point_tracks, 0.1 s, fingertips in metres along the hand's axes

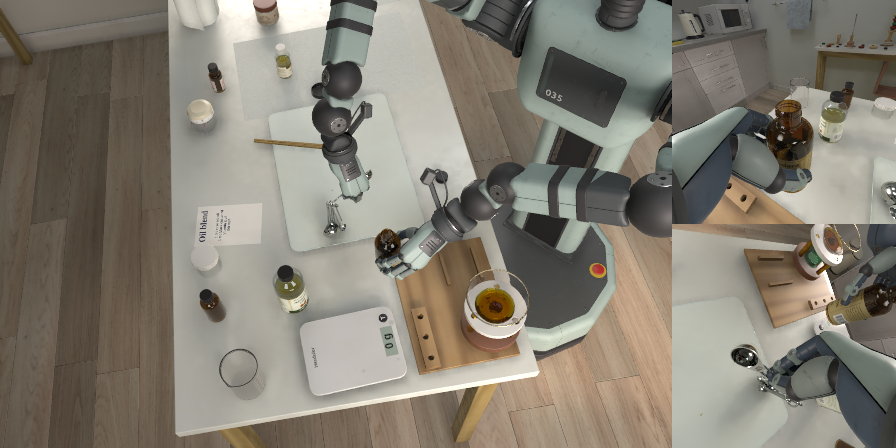R 30 -72 1277, -12 23 96, 50 85 -14, 0, tips 12 36 104, 19 39 104, 5 42 104, -9 36 47. L 96 50 1167, -56 12 82, 44 -79 42, 42, tips 13 -12 104, 18 -65 106, 3 -67 105, -11 -63 102. Base. Camera 1196, -7 -51 -86
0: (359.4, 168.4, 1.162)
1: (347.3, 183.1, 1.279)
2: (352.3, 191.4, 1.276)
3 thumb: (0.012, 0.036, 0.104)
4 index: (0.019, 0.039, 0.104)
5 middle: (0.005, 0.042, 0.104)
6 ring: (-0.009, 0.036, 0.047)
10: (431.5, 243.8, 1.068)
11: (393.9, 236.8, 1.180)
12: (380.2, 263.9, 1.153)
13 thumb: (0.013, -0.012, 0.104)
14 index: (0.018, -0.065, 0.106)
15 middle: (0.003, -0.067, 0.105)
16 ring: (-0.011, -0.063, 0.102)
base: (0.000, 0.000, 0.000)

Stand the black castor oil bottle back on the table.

0: (350.2, 157.9, 1.193)
1: (338.5, 173.2, 1.310)
2: (343.6, 181.2, 1.307)
3 thumb: (0.017, 0.057, 0.094)
4 index: (0.014, 0.024, 0.095)
5 middle: (0.003, 0.029, 0.095)
6 ring: (-0.009, 0.037, 0.047)
10: (418.2, 247.7, 1.093)
11: (381.0, 243.6, 1.202)
12: (370.6, 263.7, 1.182)
13 thumb: (0.013, -0.027, 0.102)
14 index: (0.017, -0.058, 0.104)
15 middle: (0.003, -0.060, 0.105)
16 ring: (-0.010, -0.061, 0.102)
